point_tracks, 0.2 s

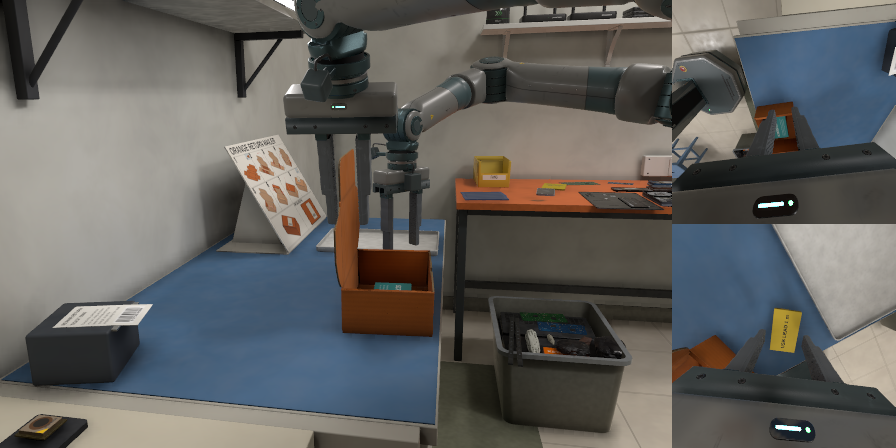R 146 41 1203, 2 97 23, 80 -15 58, 68. L 16 -15 703, 6 86 51, -99 -1 15, 29. Base. Camera 374, -2 -97 -23
0: (400.7, 188.4, 1.176)
1: (385.4, 244.6, 1.178)
2: (414.3, 238.0, 1.229)
10: (342.1, 124.6, 0.641)
11: (328.8, 211.4, 0.707)
12: (366.2, 211.8, 0.699)
base: (0.000, 0.000, 0.000)

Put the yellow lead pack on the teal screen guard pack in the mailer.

0: (400.1, 194.0, 1.182)
1: (385.1, 250.1, 1.183)
2: (413.5, 243.2, 1.234)
10: (341.9, 124.9, 0.641)
11: (328.6, 211.7, 0.706)
12: (366.1, 212.0, 0.699)
